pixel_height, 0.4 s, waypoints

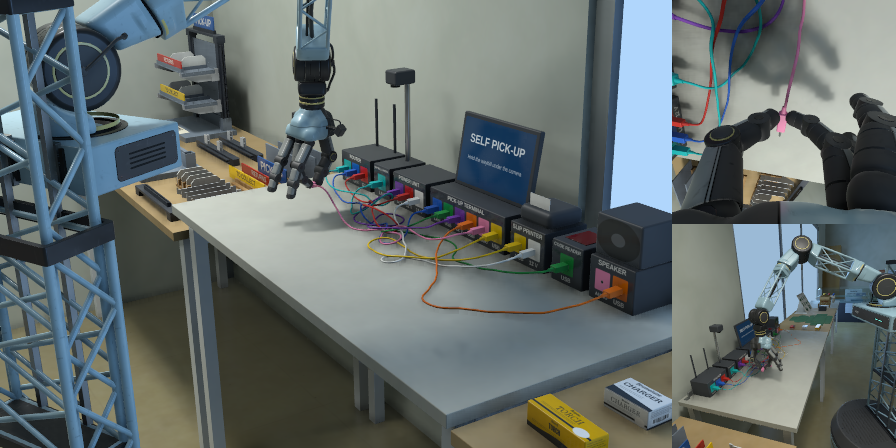R -79 614 2083, -4 100 4, -72 0 -70, 7, tips 0 -18 175, 30 94 177, 0 12 177, -30 100 175. Base. Camera 705, -1 33 94, 100 4 0

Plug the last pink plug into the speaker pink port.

R328186117498547505493t500515493i500500500m500477489r500500500 B500500500
